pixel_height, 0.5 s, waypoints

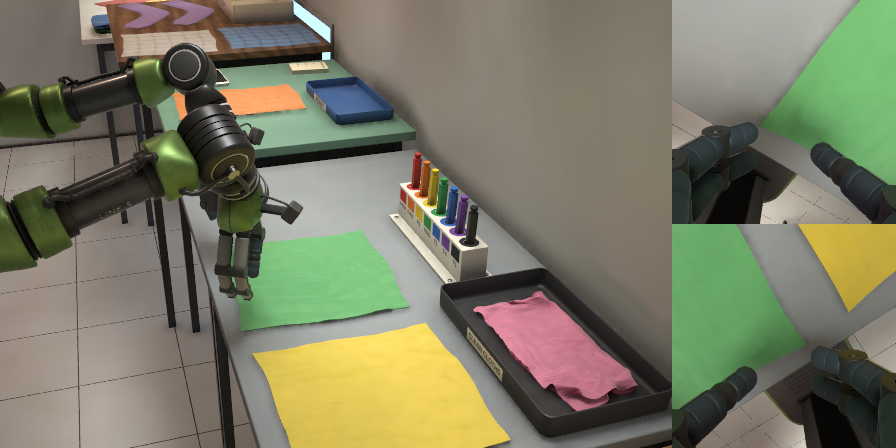R -126 557 918, 0 100 0, -23 0 -97, 39, tips 0 -28 146, 12 28 147, -12 28 147. L -176 559 1123, 0 100 0, 72 0 -69, 38, tips 0 28 146, 12 -27 147, -12 -28 147. Base. Camera 634, 0 46 89, 100 0 0

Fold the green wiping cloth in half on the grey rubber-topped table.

R246313018t500500500i500500500m500500500 L226246017500500500499t500500500i500500500m500501500
